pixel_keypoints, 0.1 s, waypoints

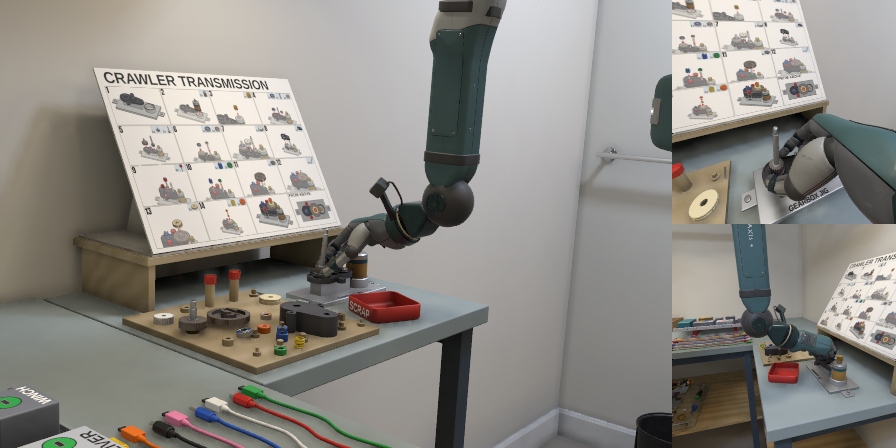R -17 69 1277, -75 67 2, -17 -22 96, 18, tips 15 24 124, 16 70 125, 6 43 74. Base. Camera 336, 5 -98 -17

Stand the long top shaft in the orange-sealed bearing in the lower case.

R528467501491565498484554500t499500500i500500500m500500500 B501500499
